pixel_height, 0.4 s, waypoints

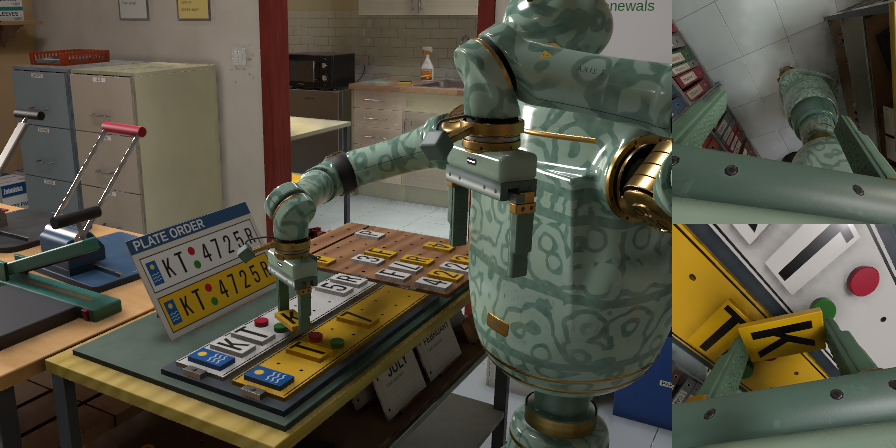R -83 552 1277, 1 100 -1, -49 1 87, 75. L 172 272 817, 0 100 0, -39 0 92, 110. Base. Camera 629, 0 28 96, 100 1 0

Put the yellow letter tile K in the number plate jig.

R289343068500452500490 L485249357500500500500 B500500500
